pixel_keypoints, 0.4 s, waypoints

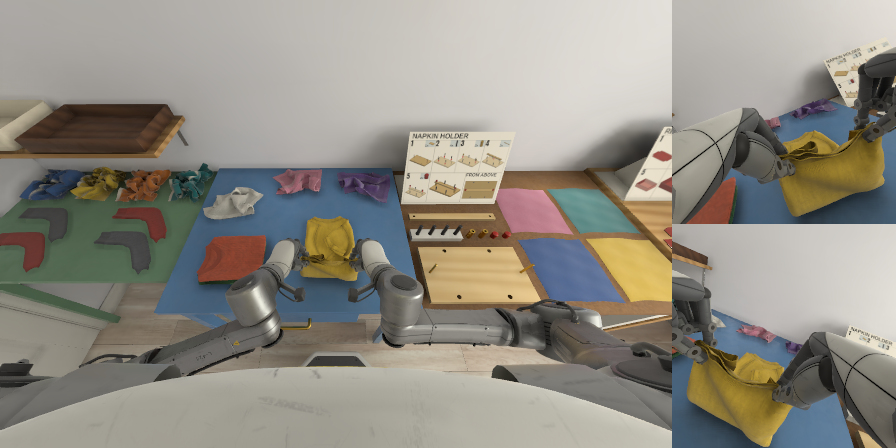R 49 103 656, -31 30 90, 0 -95 32, 0, tips 17 40 136, 18 56 136, 7 48 68, -11 47 60. L -89 103 656, 31 30 90, 0 95 -32, 0, tips 17 -42 135, 19 -59 137, 7 -48 68, -11 -47 60. Base. Head 0 54. Camera 1530, 0 -59 -81

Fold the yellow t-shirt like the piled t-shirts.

R531496555515530527515522533t503523492i504480492m500499500r500499500 L450496555469532524469520537t503479492i503522491m500500500r500501500 B500500500
